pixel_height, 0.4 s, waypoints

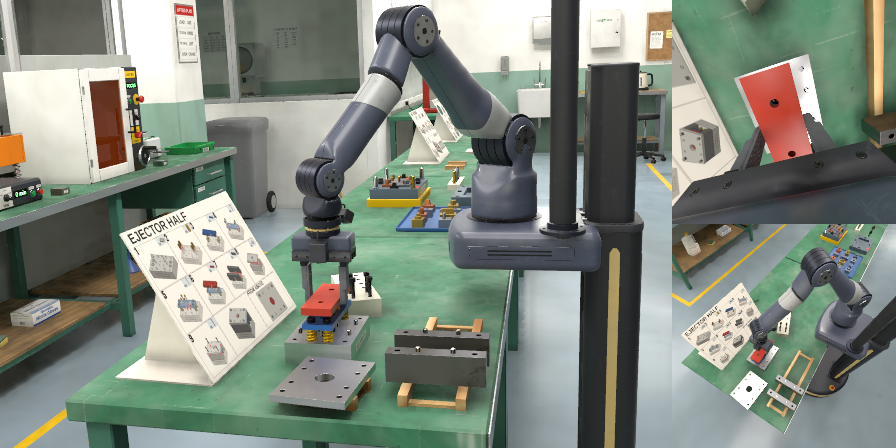R -39 427 1364, 0 100 1, 97 0 -24, 56. Base. Camera 531, -1 21 98, 100 5 0

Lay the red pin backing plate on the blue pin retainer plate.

R326297100500499500490 B500500500
